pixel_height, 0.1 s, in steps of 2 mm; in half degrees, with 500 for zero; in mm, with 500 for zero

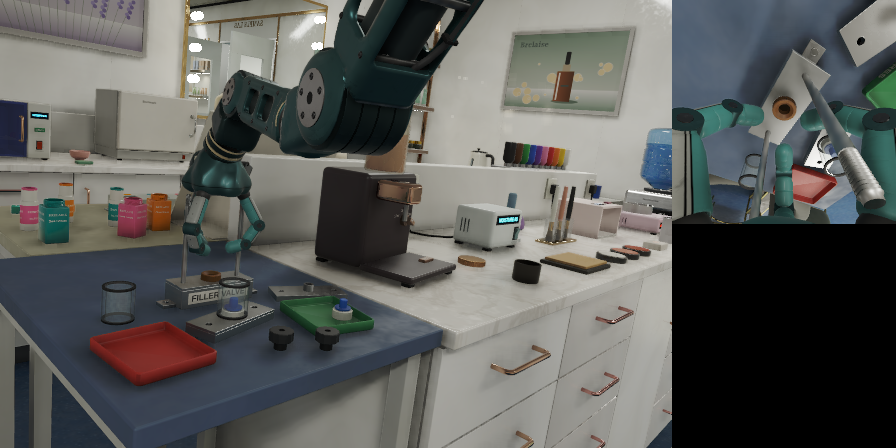R -166 207 795, 0 100 1, 70 0 -71, 39, tips 0 -31 141, 23 13 136, -23 13 136. Camera 1160, 2 18 98, 99 -11 0

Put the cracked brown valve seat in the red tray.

R212252477500500500501t500501495i501501500m499500500
